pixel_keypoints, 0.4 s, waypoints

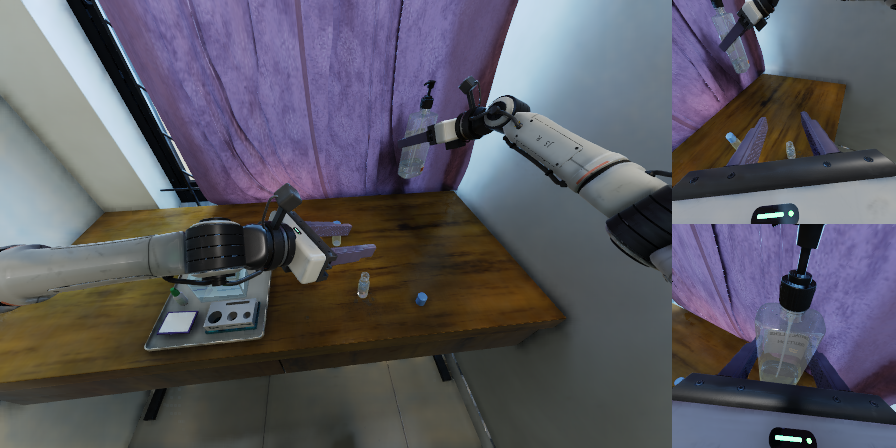R 236 -255 685, -42 -14 90, 88 -33 36, 78. L 41 32 451, 71 1 70, 59 53 -61, 62. Base. Head -6 42. Camera 569, 0 -74 -67

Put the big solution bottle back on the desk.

R598411603559421592579412583 L476578661529583640506548626 B500500500
